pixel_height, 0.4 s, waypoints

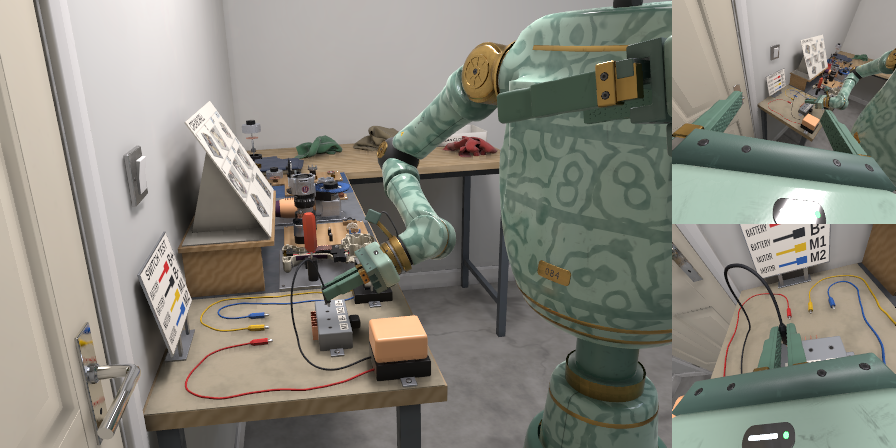R -34 439 951, -91 39 -17, -17 2 99, 10. L 168 60 438, -64 22 73, 77 13 63, 110. Base. Camera 533, -2 31 95, 100 5 0

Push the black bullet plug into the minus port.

R332295081498499520490 L560107473 B500500500
